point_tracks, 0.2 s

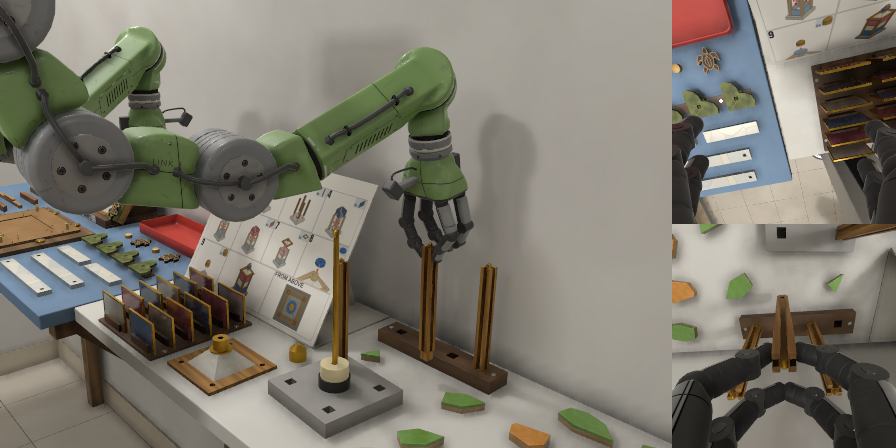R 153 36 1026, 13 90 41, -64 -24 73, 10, tips 19 -12 145, 18 13 145, -18 5 143, -18 -5 143. L -365 -79 1350, -1 95 30, 47 27 -84, 126, tips 18 74 147, 18 -74 147, -18 -74 147, -18 74 147. Base. Camera 561, 1 -95 -30
0: (431.6, 172.2, 0.977)
1: (445.2, 249.8, 1.016)
2: (430.1, 244.6, 1.037)
3: (0.019, -0.012, 0.145)
4: (0.018, 0.013, 0.145)
5: (-0.018, 0.005, 0.143)
6: (-0.018, -0.005, 0.143)
10: (145.0, 122.0, 1.314)
11: (158.9, 191.5, 1.289)
12: (140.7, 175.0, 1.412)
13: (0.018, 0.074, 0.147)
14: (0.018, -0.074, 0.147)
15: (-0.018, -0.074, 0.147)
16: (-0.018, 0.074, 0.147)
base: (0.000, 0.000, 0.000)

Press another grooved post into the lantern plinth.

0: (408.5, 176.2, 0.947)
1: (420.2, 255.4, 0.988)
2: (410.4, 251.6, 1.003)
3: (0.019, 0.016, 0.128)
4: (0.018, -0.026, 0.118)
5: (-0.018, -0.031, 0.116)
6: (-0.018, 0.031, 0.116)
10: (144.9, 121.9, 1.314)
11: (158.8, 191.5, 1.289)
12: (140.5, 174.9, 1.411)
